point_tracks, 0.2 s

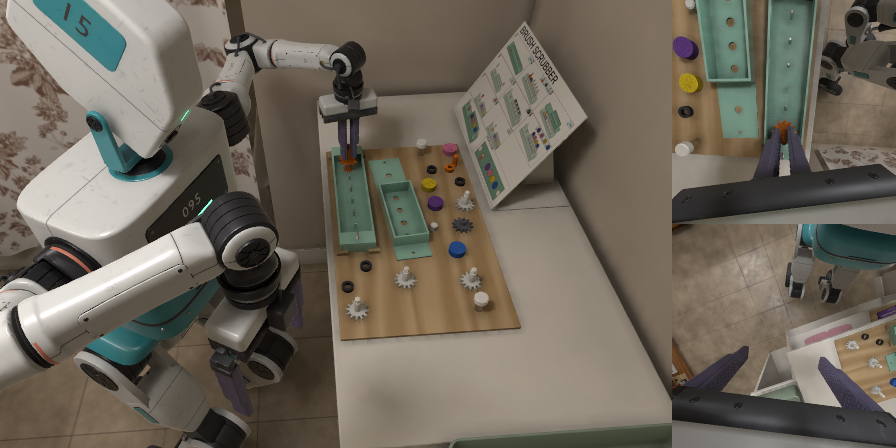R -88 182 709, 2 68 73, 42 -67 61, 128. L 31 -179 1334, 2 68 73, -96 21 -17, 13. Base. Camera 926, -2 -68 -73
0: (257.3, 309.0, 0.621)
1: (239.8, 408.3, 0.664)
2: (295.0, 316.2, 0.754)
10: (347.3, 111.9, 1.246)
11: (341.2, 153.0, 1.331)
12: (353.8, 150.5, 1.337)
base: (0.000, 0.000, 0.000)

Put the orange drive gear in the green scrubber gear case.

0: (257.3, 309.2, 0.622)
1: (239.7, 408.5, 0.664)
2: (294.9, 316.4, 0.755)
10: (347.4, 113.3, 1.249)
11: (343.7, 153.7, 1.335)
12: (351.5, 152.2, 1.338)
